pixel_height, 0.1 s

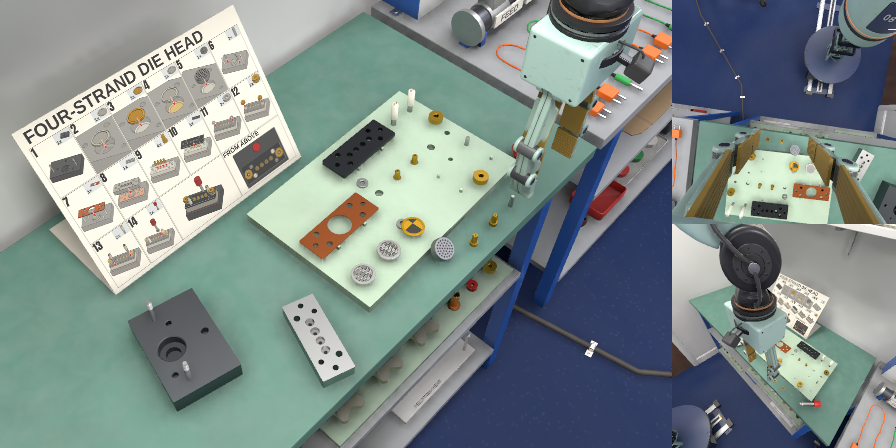R 294 776 710, 2 100 -1, -68 1 -73, 92. Camera 1041, 0 79 61, 100 0 0

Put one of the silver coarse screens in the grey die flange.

R506178235500499501460
